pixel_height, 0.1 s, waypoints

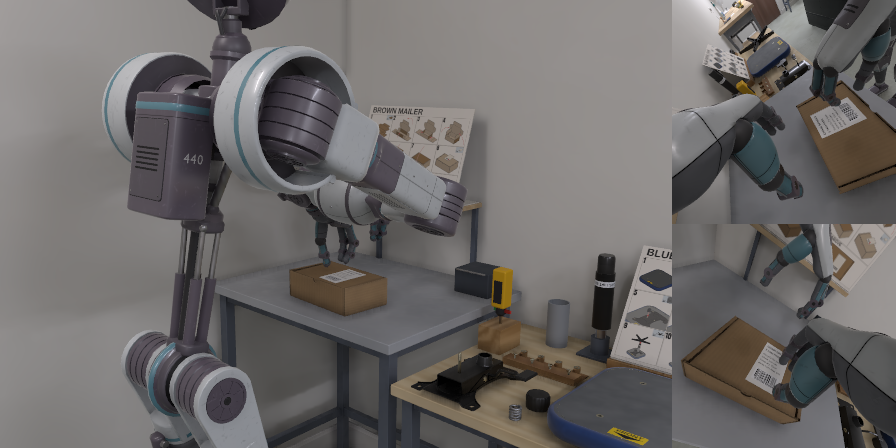R -4 494 1897, 2 100 3, 76 -4 65, 37, tips 21 30 153, 30 89 155, 6 86 154. L 76 448 2064, -10 99 10, -68 -14 72, 100, tips 21 2 153, 30 -118 155, 6 -119 155. Base. Camera 637, 0 21 98, 100 0 0

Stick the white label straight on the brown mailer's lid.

R326248184516500481513t500493500i499504499m500507500 L360228189499500499501t500500500m500500500 B500500500
